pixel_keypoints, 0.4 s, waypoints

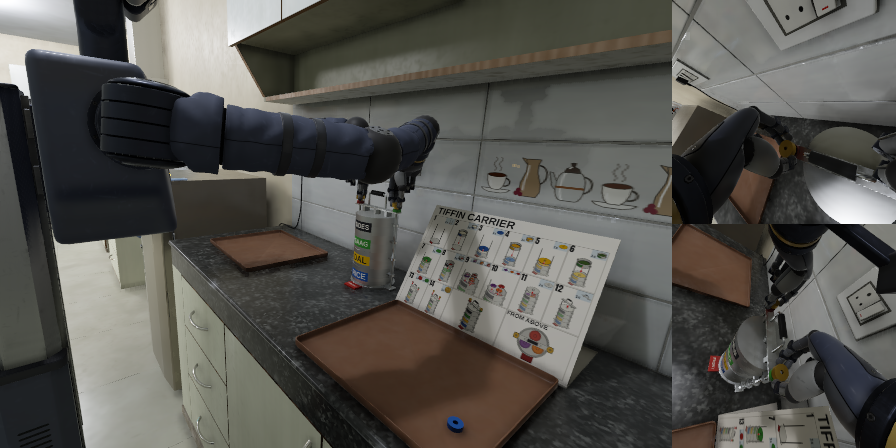R 174 -60 961, -4 97 23, -15 -23 96, 23, tips 15 27 125, 24 65 126, 7 65 126, -10 40 66, -21 39 60. L 80 -92 1081, -4 97 24, -16 23 -96, 22, tips 15 -28 125, 24 -65 126, 6 -65 126, -10 -40 66, -21 -39 59. Base. Camera 426, 4 -97 -23

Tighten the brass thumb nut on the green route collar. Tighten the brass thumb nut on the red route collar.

R563403501560468509558466492t502519495i499492497m499492496r500500496l501500496 L525398500520456512525455489t500481493i498508497m499508495r500500497l501499497 B500500500
